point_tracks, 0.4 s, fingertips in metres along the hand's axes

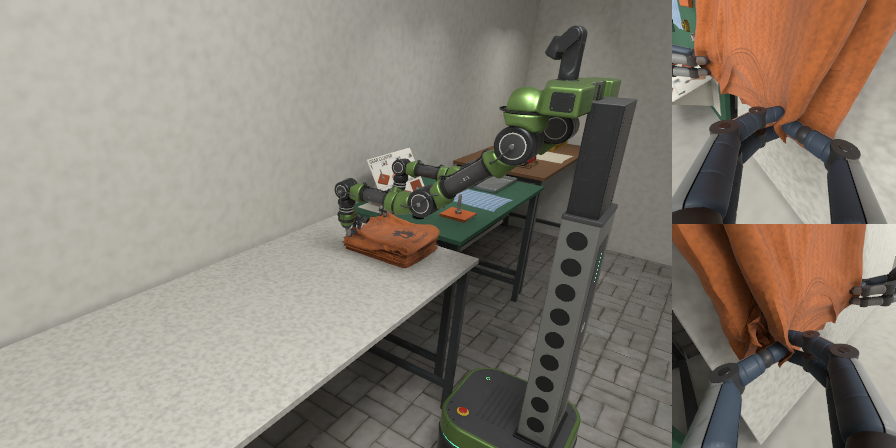R 224 -43 2256, -51 83 -21, -47 -48 -74, 0, tips 0 -5 141, 12 8 144, -12 8 144. L 83 25 2085, 30 46 84, -37 86 -34, 0, tips 0 6 141, 12 -8 144, -12 -8 144. Base. Camera 1670, 3 -93 -36
0: (395.9, 192.3, 2.281)
1: (384.3, 214.7, 2.263)
2: (382.5, 212.5, 2.249)
3 thumb: (0.000, -0.005, 0.141)
4 index: (0.012, 0.008, 0.144)
5 middle: (-0.012, 0.008, 0.144)
10: (346.6, 215.5, 1.985)
11: (353.6, 230.8, 2.082)
12: (355.2, 226.8, 2.089)
13 thumb: (0.000, 0.006, 0.141)
14 index: (0.012, -0.008, 0.144)
15 middle: (-0.012, -0.008, 0.144)
base: (0.000, 0.000, 0.000)

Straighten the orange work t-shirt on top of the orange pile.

0: (398.3, 190.1, 2.275)
1: (385.2, 211.7, 2.257)
2: (383.6, 209.5, 2.242)
3 thumb: (0.000, 0.017, 0.127)
4 index: (0.012, -0.013, 0.133)
5 middle: (-0.012, -0.012, 0.134)
10: (348.1, 212.6, 1.972)
11: (354.2, 226.9, 2.073)
12: (356.0, 222.8, 2.079)
13 thumb: (0.000, -0.015, 0.128)
14 index: (0.012, 0.012, 0.133)
15 middle: (-0.012, 0.012, 0.134)
